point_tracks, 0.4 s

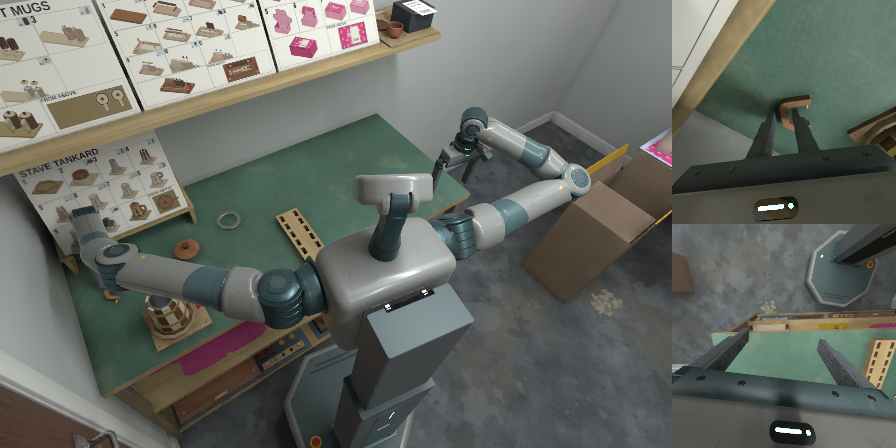R 388 -135 1327, -6 62 78, -91 29 -29, 128. L -783 204 1318, -5 85 52, 100 4 3, 30. Base. Camera 1226, 6 -62 -78
0: (458.1, 157.4, 1.234)
1: (464.9, 178.3, 1.349)
2: (429.4, 189.3, 1.306)
10: (96.9, 254.2, 1.256)
11: (113.8, 282.9, 1.319)
12: (99.0, 282.4, 1.318)
base: (0.000, 0.000, 0.000)

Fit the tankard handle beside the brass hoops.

0: (458.2, 157.4, 1.234)
1: (465.0, 178.4, 1.349)
2: (429.5, 189.4, 1.305)
10: (97.6, 256.7, 1.261)
11: (114.4, 285.2, 1.324)
12: (99.6, 284.7, 1.322)
